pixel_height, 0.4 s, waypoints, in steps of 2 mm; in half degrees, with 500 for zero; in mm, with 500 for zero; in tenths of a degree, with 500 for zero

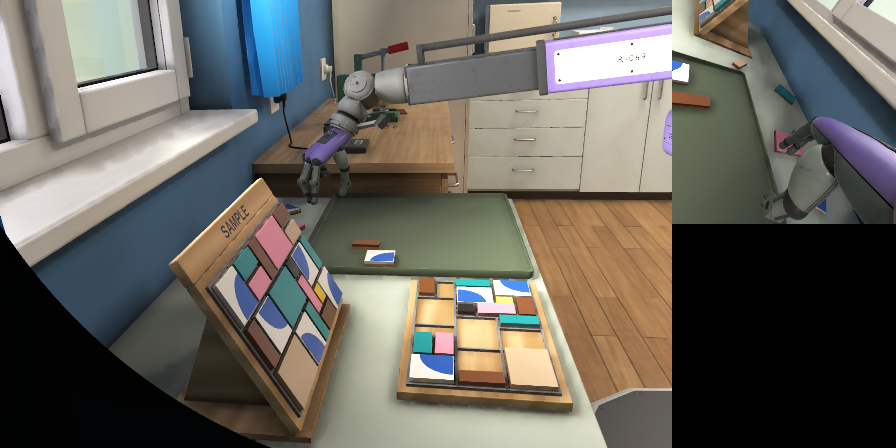R -34 361 1213, 1 100 0, -83 1 -56, 61, tips 15 10 122, 24 86 123, 6 86 123, -8 31 78, -18 32 70. Base. Camera 1205, -1 33 94, 100 4 0

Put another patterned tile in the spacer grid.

R326193422500500500501t500500500i500500500m500500500r500500500l501500500 B579463500
